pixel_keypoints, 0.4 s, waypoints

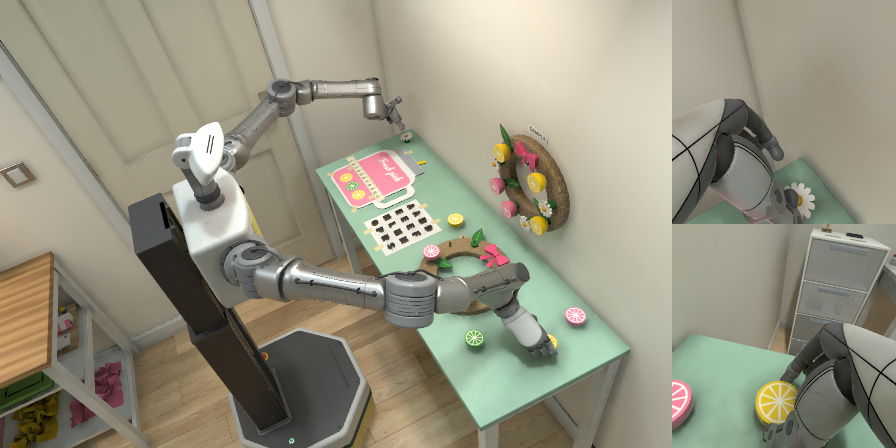R 552 310 1354, 61 46 65, 27 64 -72, 29, tips 13 18 134, 16 80 135, 7 47 77, -11 44 69. L 263 -401 2052, 64 49 59, 15 68 -72, 21, tips 15 -24 122, 17 -77 123, 7 -47 80, -11 -43 71. Base. Camera 1301, -21 -69 -70

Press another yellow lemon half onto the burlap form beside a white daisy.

R688637499701652497708666505t502521496i502481496m500500496r500501495 L547320500566352502563345498t500499500i500500500m500500500r500500500 B500500500
